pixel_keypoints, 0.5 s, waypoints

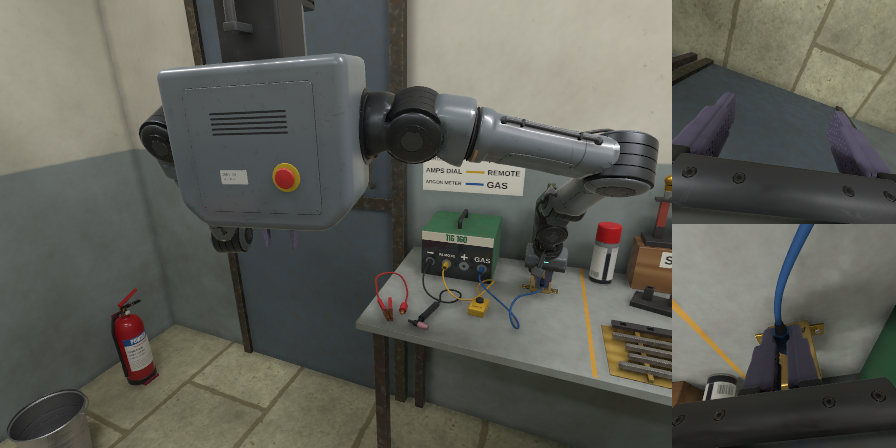R 583 161 1111, 24 73 64, -88 -11 46, 13. L -204 74 1463, 6 94 34, -96 -4 29, 94. Base. Camera 1379, -6 -94 -34

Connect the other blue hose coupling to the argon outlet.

R707540499707583503699582498 L441482501431526501459528501 B500500500
